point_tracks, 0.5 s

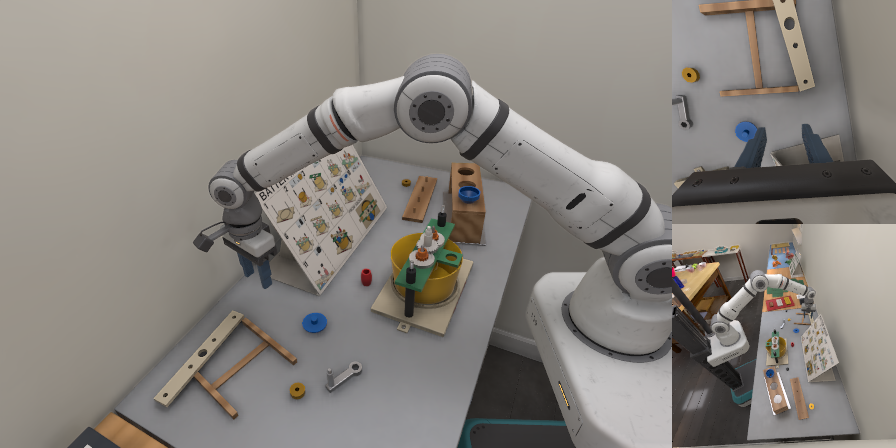R -164 108 885, 7 80 60, -75 -35 56, 47. Base. Camera 741, -7 -80 -60
0: (244.8, 229.6, 0.813)
1: (267.0, 281.8, 0.867)
2: (246.2, 268.3, 0.904)
base: (0.000, 0.000, 0.000)

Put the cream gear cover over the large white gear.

0: (191.1, 282.8, 0.793)
1: (219.4, 330.9, 0.850)
2: (194.9, 319.5, 0.878)
